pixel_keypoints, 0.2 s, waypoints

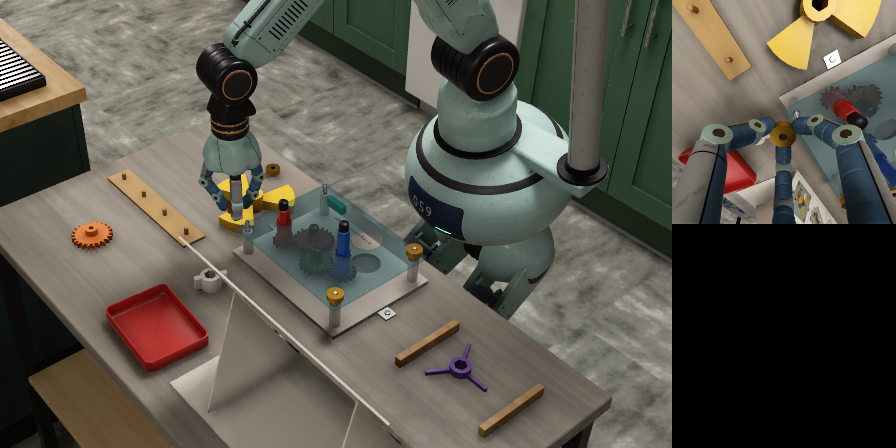R -167 -30 1654, -1 78 63, 95 21 -25, 22, tips 0 -19 146, 16 10 145, -17 9 145. Base. Camera 1115, 2 -78 -63

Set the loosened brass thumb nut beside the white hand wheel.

R379399504379482505390492503t500510496i491493495m508494496 B500500500
